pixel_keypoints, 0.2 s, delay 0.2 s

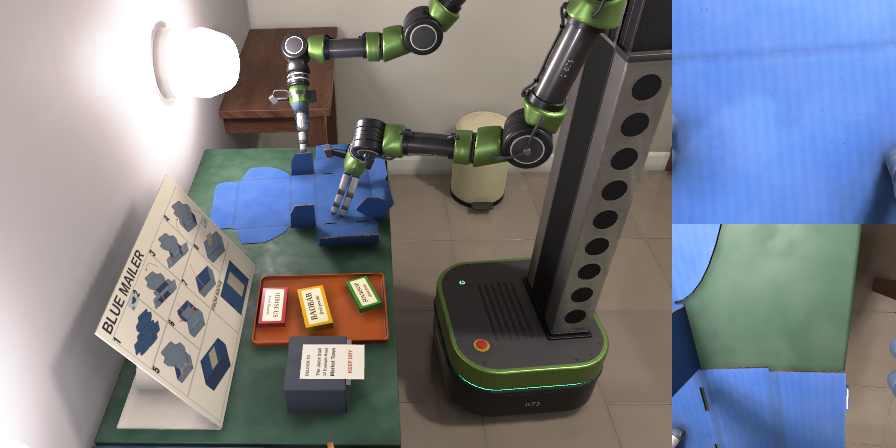R -93 -249 1697, 5 84 55, -5 -54 84, 126, tips 0 -83 141, 12 74 147, -12 74 146. L 16 -79 1563, -31 72 62, 11 -62 78, 126, tips 0 75 145, 12 -74 147, -12 -76 145. Base. Camera 953, -5 -77 -64

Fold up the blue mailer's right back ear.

R464341482468420488467379485t500507503i500500500m500500500 L521407505509438503504483507t500500501m500514505 B500500500
